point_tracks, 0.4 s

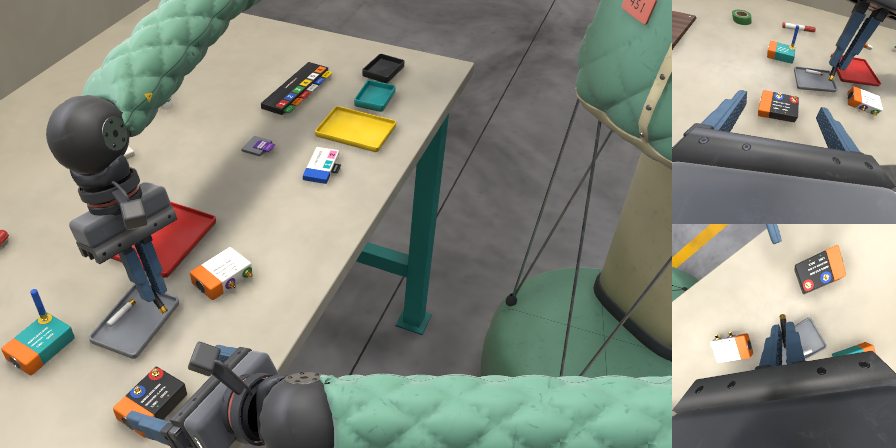R -231 80 910, 23 86 45, -68 47 -56, 7. L -183 184 819, -75 0 67, 55 -56 62, 98. Camera 761, 0 -75 -67
0: (115.8, 202.6, 0.856)
1: (159.5, 280.8, 0.918)
2: (141.4, 292.2, 0.903)
10: (243.4, 403.8, 0.739)
11: (207.6, 350.9, 0.856)
12: (135.0, 423.8, 0.783)

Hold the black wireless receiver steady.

0: (124.9, 213.1, 0.820)
1: (153.2, 284.1, 0.903)
2: (145.7, 295.2, 0.888)
10: (240.1, 406.7, 0.746)
11: (205.0, 353.9, 0.863)
12: (132.8, 426.4, 0.790)
